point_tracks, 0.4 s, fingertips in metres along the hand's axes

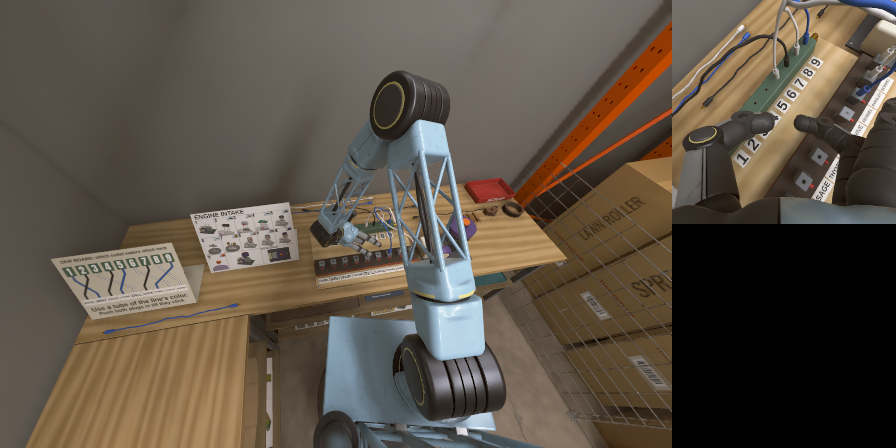R 86 35 1031, 45 2 89, 70 62 -37, 23, tips 0 -24 158, 30 124 157, 0 23 160, -30 123 158. Base. Head 3 53. Camera 1005, 0 -60 -80
0: (342.8, 230.8, 0.924)
1: (350.4, 227.7, 1.039)
2: (357.2, 233.6, 1.023)
3 thumb: (0.000, -0.024, 0.158)
4 index: (0.030, 0.124, 0.157)
5 middle: (0.000, 0.023, 0.160)
6 ring: (-0.030, 0.123, 0.158)
base: (0.000, 0.000, 0.000)
head: (0.054, 0.925)

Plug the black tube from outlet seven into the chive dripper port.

0: (345.7, 207.4, 0.975)
1: (346.7, 214.6, 1.094)
2: (352.7, 220.3, 1.077)
5 middle: (0.000, 0.022, 0.160)
6 ring: (-0.030, 0.125, 0.157)
